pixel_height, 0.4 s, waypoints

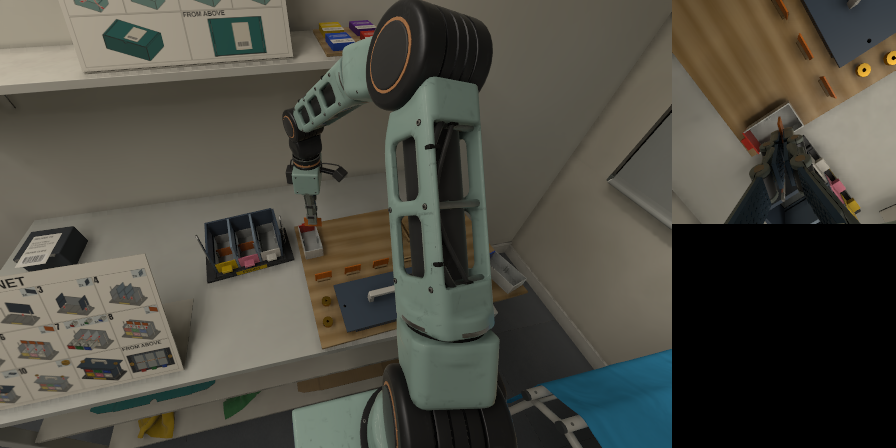R -65 574 558, 1 100 0, -4 0 -100, 2. Base. Head -12 47. Camera 740, 0 73 68, 100 0 0

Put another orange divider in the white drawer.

R269206191500513501498 B500500500
